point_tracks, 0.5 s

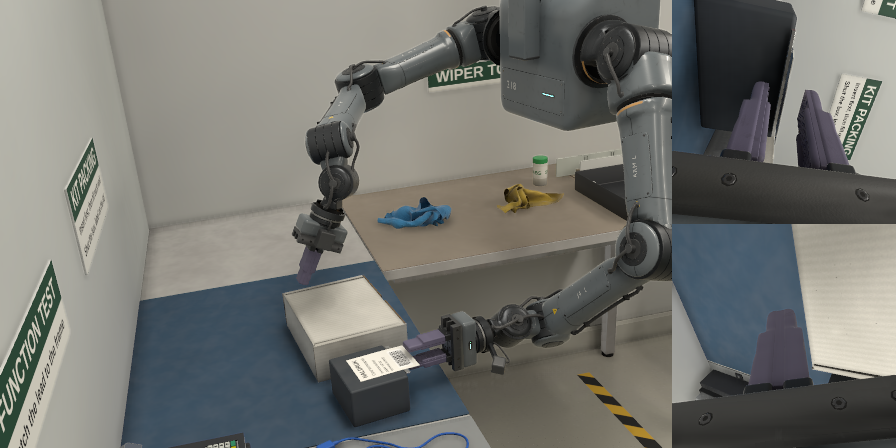R -65 107 1461, -34 91 22, 89 24 38, 0. L 140 240 1329, -94 21 -28, -10 -93 -37, 26. Base. Camera 797, -10 -93 -37
0: (322.8, 221.9, 1.435)
1: (298.2, 275.0, 1.457)
2: (307.2, 277.1, 1.465)
10: (468.6, 336.7, 1.363)
11: (410.3, 342.4, 1.320)
12: (411.8, 363.8, 1.337)
base: (0.000, 0.000, 0.000)

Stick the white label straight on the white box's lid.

0: (323.0, 222.1, 1.435)
1: (298.4, 275.2, 1.457)
2: (307.4, 277.3, 1.465)
10: (467.1, 337.0, 1.361)
11: (409.1, 349.1, 1.324)
12: (409.8, 358.4, 1.331)
